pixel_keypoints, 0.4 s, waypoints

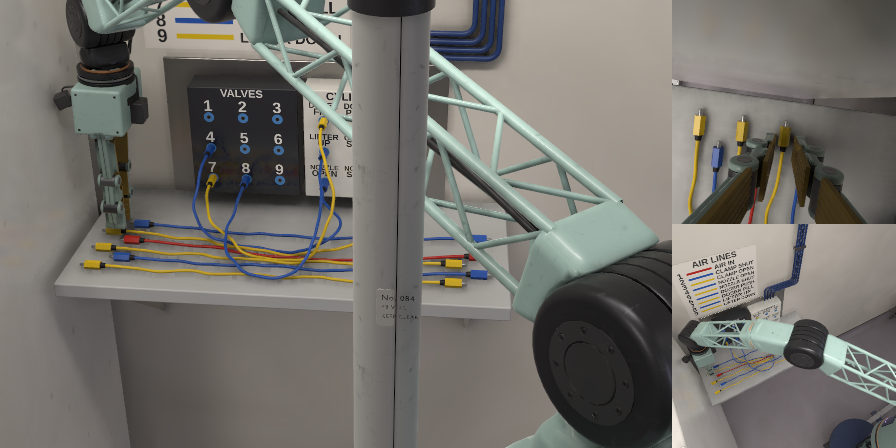R -371 -22 1758, -2 88 47, 12 -47 88, 22. Camera 856, -1 -88 -48

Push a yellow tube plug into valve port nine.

R279400506281504506289487506
